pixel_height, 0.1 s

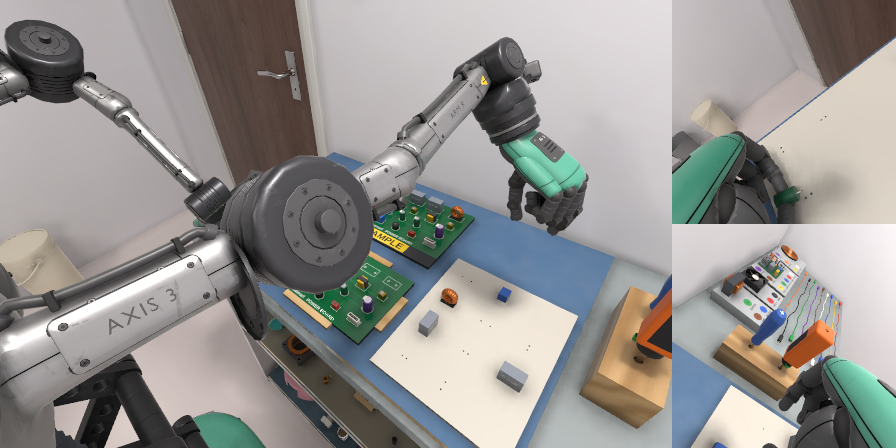R 257 338 375, -1 100 0, 71 0 -70, 21, tips 15 21 124, 15 71 125, 7 44 74, -10 40 66, -21 39 59. L -296 518 587, 9 99 8, 63 0 -77, 2, tips 17 -33 107, 18 -56 109, 7 -44 65, -10 -42 57, -22 -41 52. Base. Camera 551, -6 64 76, 100 10 0

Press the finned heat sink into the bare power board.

R535218214500500500501t500500500i500500500m500500500r500500500l501500500 L233236039500512500498t501493498i502509495m500500500r500500501l500500500
